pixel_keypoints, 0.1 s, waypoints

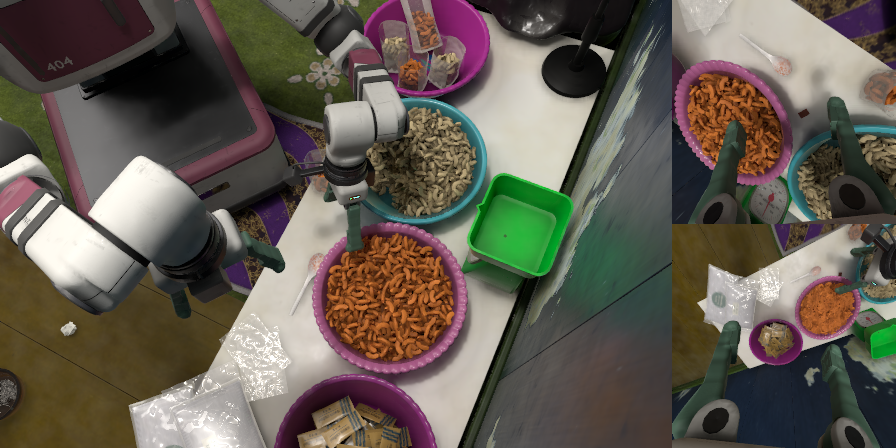R -121 64 636, 11 36 93, 90 -44 7, 100. L 12 -8 974, -2 62 78, -33 -74 58, 100. Camera 1119, -11 -36 -93

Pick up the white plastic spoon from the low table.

R355532500 L474458499452500489495564501
